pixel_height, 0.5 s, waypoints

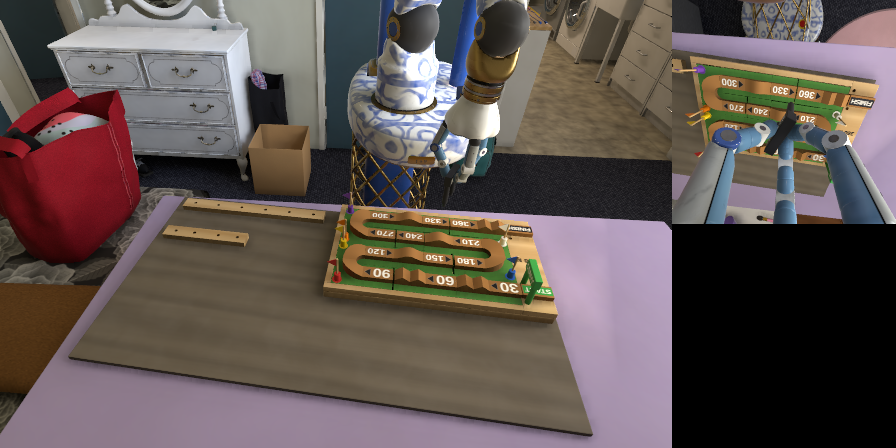R 224 411 635, -6 100 3, 86 7 -51, 9, tips 0 -16 147, 8 7 144, -8 7 145. Base. Camera 594, 0 65 76, 100 0 0

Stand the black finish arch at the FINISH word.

R519187149501461502491t500507497i497495498m503495498
